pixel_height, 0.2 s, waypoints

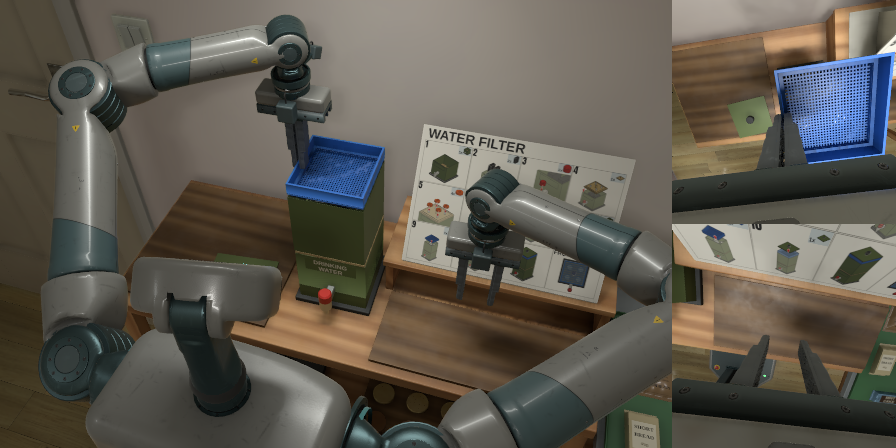R 226 1000 761, 0 100 0, 96 0 -29, 46. L -104 829 969, 0 100 0, 95 0 -31, 3. Base. Camera 1175, -3 72 69, 100 4 0

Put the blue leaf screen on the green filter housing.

L300162339500500500497 B500500500
